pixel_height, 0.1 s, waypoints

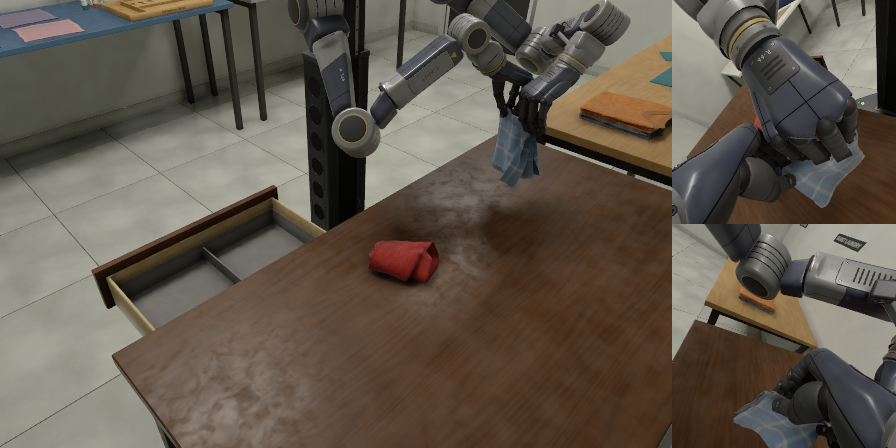R 396 494 1116, 13 99 4, 95 -14 29, 0, tips 14 36 126, 21 52 126, 4 50 127, -12 47 122, -28 49 109. L 423 495 1029, 5 100 2, 96 -5 29, 1, tips 15 -36 125, 21 -54 126, 4 -51 126, -13 -47 122, -28 -49 109. Base. Camera 835, -1 59 81, 100 1 0

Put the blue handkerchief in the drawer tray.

R507109341500500500500t502517494i499490496m501494497r500500500l500501500 L531125342500499500499t501485495i499510497m500504498r500500500l500500500 B500493450
